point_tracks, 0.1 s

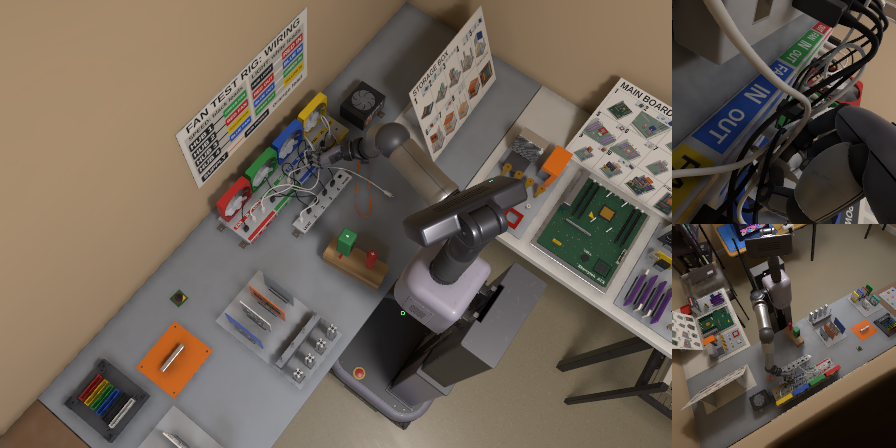R -75 -226 1788, -69 -38 61, -65 70 -30, 1, tips 15 29 91, 15 47 92, 5 38 53, -8 37 46. Base. Camera 2443, 5 -36 -93
0: (337.6, 164.4, 1.715)
1: (313.7, 150.4, 1.791)
2: (309.4, 154.7, 1.785)
3: (0.015, 0.029, 0.091)
4: (0.015, 0.047, 0.092)
5: (0.005, 0.038, 0.053)
6: (-0.008, 0.037, 0.046)
base: (0.000, 0.000, 0.000)

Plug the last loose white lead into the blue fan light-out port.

0: (337.1, 163.3, 1.719)
1: (313.0, 149.3, 1.794)
2: (308.9, 153.4, 1.788)
3: (0.017, 0.047, 0.080)
4: (0.020, 0.030, 0.080)
